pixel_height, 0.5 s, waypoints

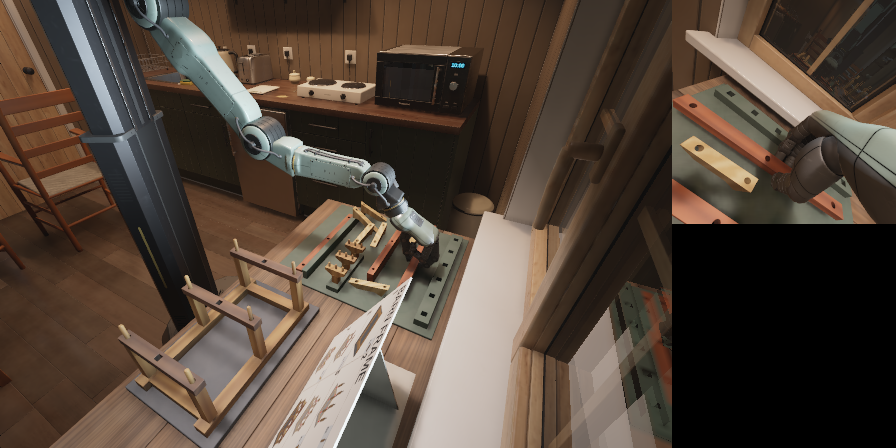R 218 598 681, -1 100 0, 89 1 -46, 16, tips 20 38 148, 30 73 150, 8 73 150, -14 48 73. Base. Camera 594, -1 57 82, 100 2 0

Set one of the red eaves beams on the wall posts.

R416254010499501501485t504532487i498484494m499484493r500497497 B500500500
